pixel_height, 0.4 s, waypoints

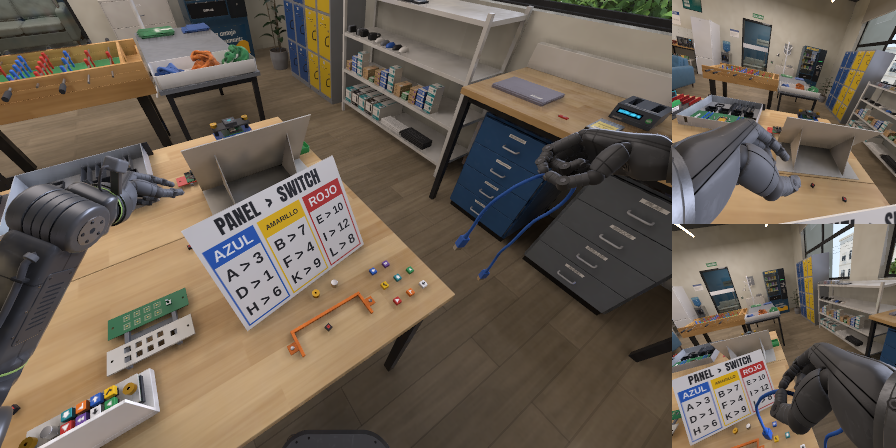R 279 229 293, -77 64 -1, -1 0 100, 0, tips 15 30 90, 16 43 92, 6 37 56, -8 35 50, -18 34 45. L -321 340 399, 51 62 60, 76 0 -64, 12, tips 13 -22 104, 13 -57 105, 6 -37 62, -8 -34 55, -18 -33 50. Base. Head 0 48. Camera 690, 0 75 67, 100 0 0

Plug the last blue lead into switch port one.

R538175461500500500501t500504498i501496497m500500500r500500499l500500500 L172187349500500500501t500500500i500500500m500500499r500500500l500500500 B466559512
